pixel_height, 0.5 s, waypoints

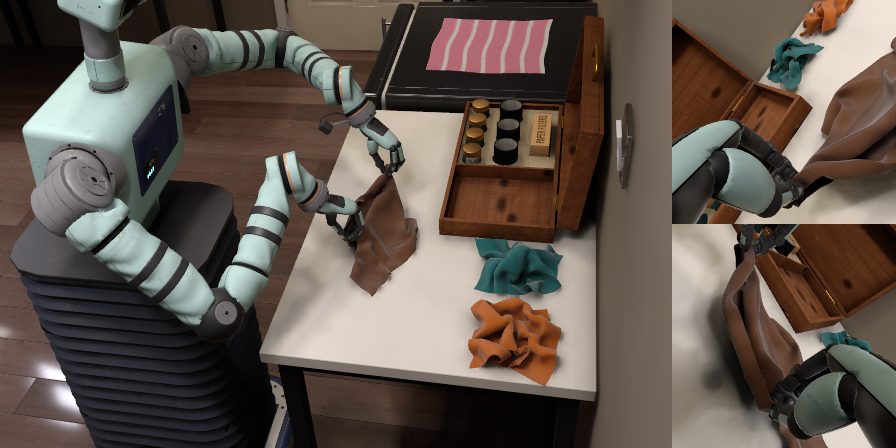R -85 1038 1256, 0 100 0, 99 0 16, 0, tips 11 39 102, 18 43 103, 4 46 104. L 5 1003 1419, 0 100 0, -89 0 46, 0, tips 13 -35 103, 16 -47 105, 4 -46 104. Base. Camera 1087, -6 62 78, 100 10 0

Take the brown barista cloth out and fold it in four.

R348223091500507500500t505521488i499485493m500493496 L384162107500500500500t504475487i500519491m501507497 B500500500
